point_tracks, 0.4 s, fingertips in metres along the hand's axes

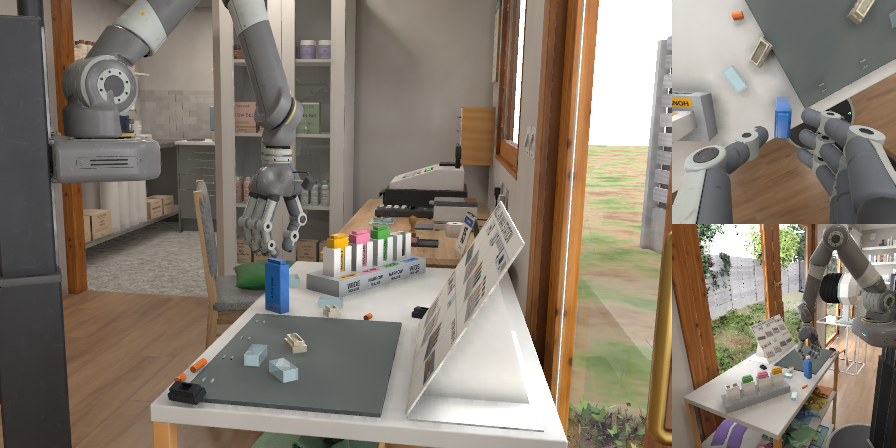R -129 42 1429, -3 99 15, -68 9 -73, 41, tips 0 -33 176, 30 31 178, 0 31 178, -30 31 178. Base. Camera 438, 1 -99 -17
0: (276.2, 186.8, 1.412)
1: (285.6, 240.9, 1.451)
2: (264.4, 244.0, 1.407)
3 thumb: (0.000, -0.033, 0.176)
4 index: (0.030, 0.031, 0.178)
5 middle: (0.000, 0.031, 0.178)
6 ring: (-0.030, 0.031, 0.178)
base: (0.000, 0.000, 0.000)

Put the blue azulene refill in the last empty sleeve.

0: (277.0, 205.6, 1.419)
1: (286.4, 258.9, 1.458)
2: (265.3, 262.5, 1.414)
3 thumb: (0.000, -0.034, 0.176)
